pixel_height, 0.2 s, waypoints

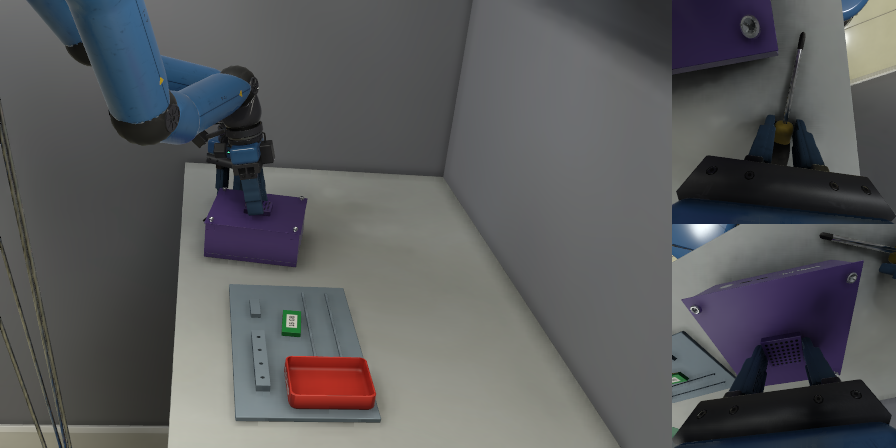R -78 648 1559, 24 97 -1, 5 0 100, 50. L -144 715 1733, 0 100 1, -93 -1 38, 27. Base. Camera 735, 4 40 92, 99 -11 0

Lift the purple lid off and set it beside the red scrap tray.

R256202086500500500490 L229197019500500500513 B500500500
